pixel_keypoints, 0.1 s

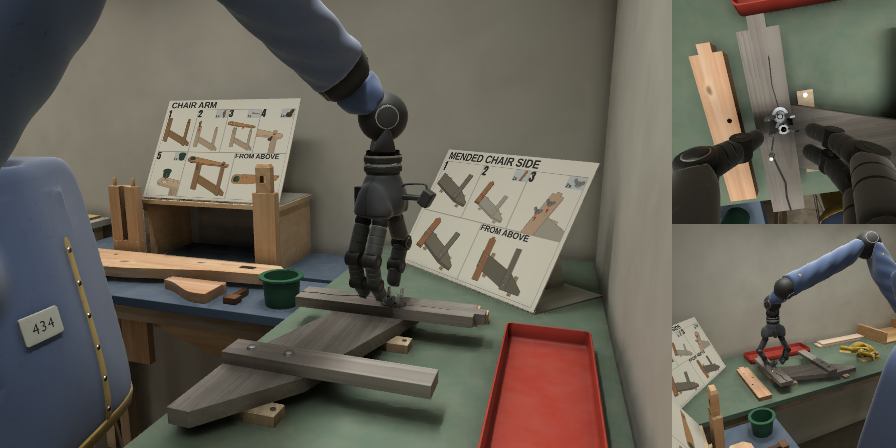R 77 93 918, 2 98 20, -55 18 -82, 52, tips 0 -38 176, 15 36 178, -15 36 178. Base. Camera 1175, -1 -98 -21

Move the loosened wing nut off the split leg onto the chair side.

R546484502555583500536600504t500500500i500500500m500500500 B500500500
